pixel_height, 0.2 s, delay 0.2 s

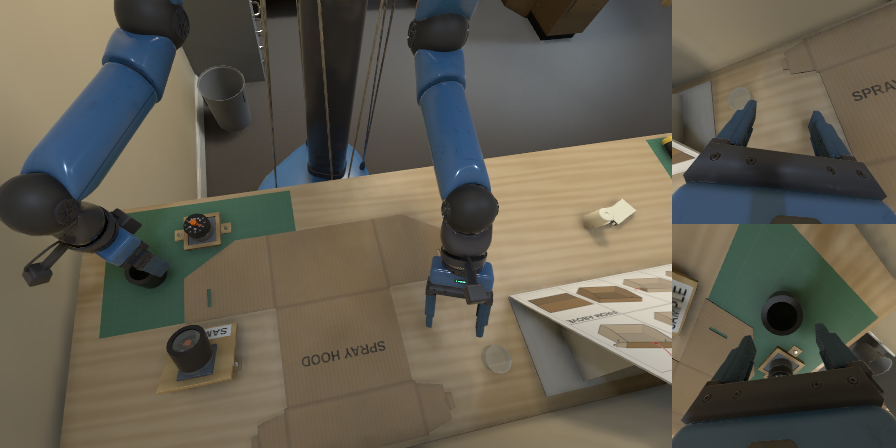R -337 573 158, 0 100 0, -86 0 52, 84. L 243 574 41, 10 73 -68, -92 32 21, 74. Base. Camera 649, 5 93 37, 100 -5 0

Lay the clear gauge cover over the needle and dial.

R141254075500500500500 L500340065480466533500 B500500500
